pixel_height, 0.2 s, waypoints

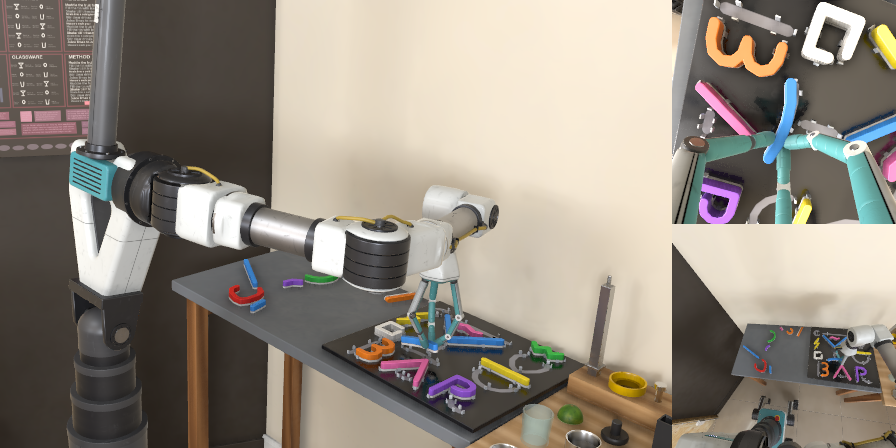R 235 779 1557, 0 100 -1, 86 0 51, 6, tips 0 -17 199, 5 2 198, -5 2 198. Base. Camera 833, 2 32 95, 100 -5 0

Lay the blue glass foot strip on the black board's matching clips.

R433340054503502501501t500520493i490486493m509484493 B500500500
